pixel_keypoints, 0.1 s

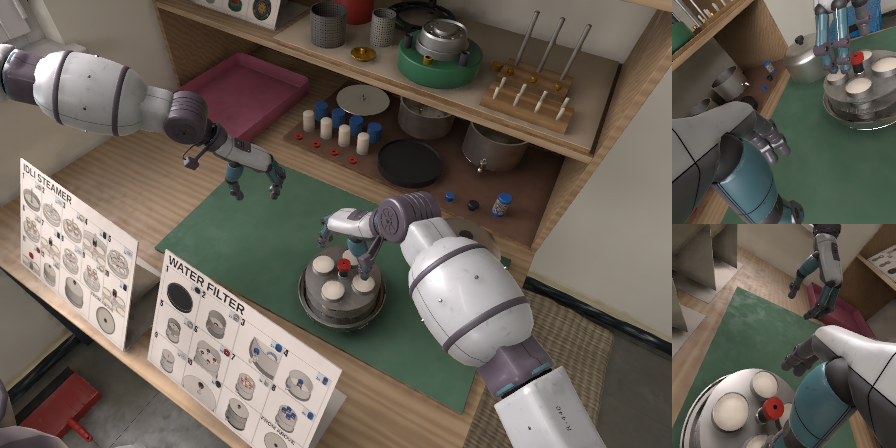R 21 72 897, -4 63 77, -68 -58 44, 103, tips 21 -2 153, 33 121 156, 9 123 154. L -200 -80 1011, -4 63 78, -98 14 -16, 63, tips 21 -16 153, 34 -100 155, 9 -100 155. Base. Camera 926, 3 -63 -77

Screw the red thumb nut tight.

R512497504525570508492527500t500510500i500494498m500489500 L414397500401454499438448501t500500500i500500500m500501500 B500500500
